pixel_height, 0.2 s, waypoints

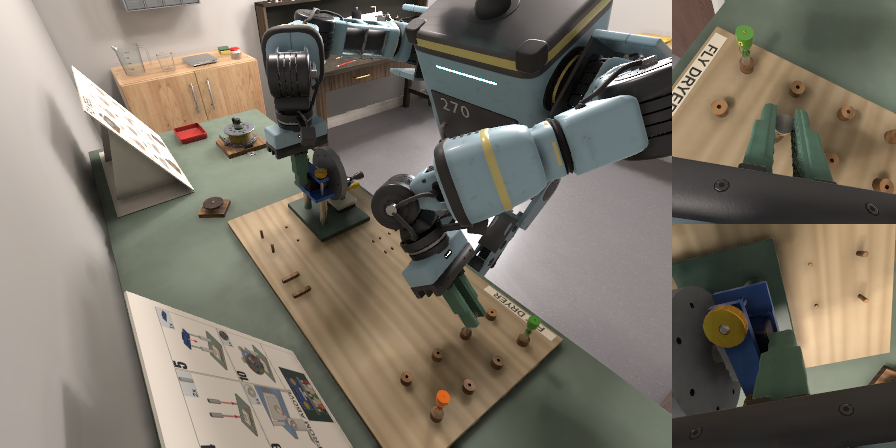R -85 387 615, 0 100 0, -83 -1 -56, 0. L 195 449 316, 53 71 -47, -66 0 -75, 15. Base. Camera 522, -2 64 77, 100 3 0

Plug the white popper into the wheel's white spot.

R300178135501501501500 L479292123501500500486 B499500500
